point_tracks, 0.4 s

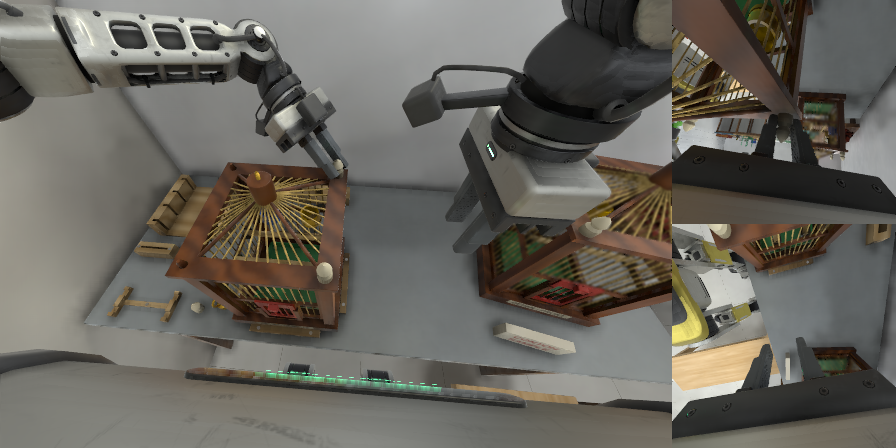R 148 5 263, 1 58 82, 9 -81 57, 34. L 0 -103 405, 60 73 33, 58 -68 46, 19. Base. Head 4 55. Camera 566, 0 -58 -82
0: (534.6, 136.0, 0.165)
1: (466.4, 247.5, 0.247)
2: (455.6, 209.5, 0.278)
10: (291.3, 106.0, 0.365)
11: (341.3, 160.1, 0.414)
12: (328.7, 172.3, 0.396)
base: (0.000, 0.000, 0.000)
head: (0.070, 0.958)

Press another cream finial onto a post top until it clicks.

0: (533.1, 135.2, 0.166)
1: (465.9, 246.6, 0.249)
2: (455.2, 208.8, 0.280)
10: (292.2, 111.2, 0.373)
11: (337.2, 167.4, 0.418)
12: (331.0, 173.4, 0.409)
